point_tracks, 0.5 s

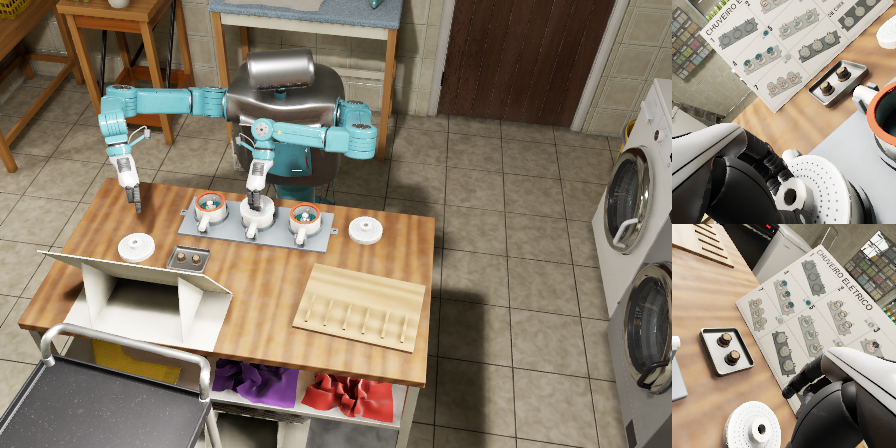R -577 -72 1819, -2 70 72, 30 69 -66, 47, tips 15 5 125, 15 89 125, 6 43 75. L -240 -67 1911, -2 70 71, 13 -71 70, 28, tips 17 -25 124, 20 -69 125, 4 -67 124. Base. Camera 1418, 2 -70 -72
0: (126.6, 166.5, 1.733)
1: (134.6, 190.5, 1.841)
2: (136.7, 205.8, 1.797)
3: (0.015, 0.005, 0.125)
4: (0.015, 0.089, 0.125)
5: (0.006, 0.043, 0.075)
10: (253.2, 170.9, 1.825)
11: (257.6, 195.5, 1.927)
12: (254.3, 206.2, 1.894)
13: (0.017, -0.025, 0.124)
14: (0.020, -0.069, 0.125)
15: (0.004, -0.067, 0.124)
base: (0.000, 0.000, 0.000)

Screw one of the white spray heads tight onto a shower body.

0: (126.7, 166.7, 1.733)
1: (134.7, 190.6, 1.841)
2: (136.7, 206.0, 1.797)
4: (0.015, 0.090, 0.125)
5: (0.006, 0.043, 0.074)
10: (253.5, 172.1, 1.828)
11: (259.8, 199.1, 1.923)
12: (252.5, 204.9, 1.904)
13: (0.019, -0.061, 0.109)
14: (0.020, -0.044, 0.116)
15: (0.005, -0.058, 0.121)
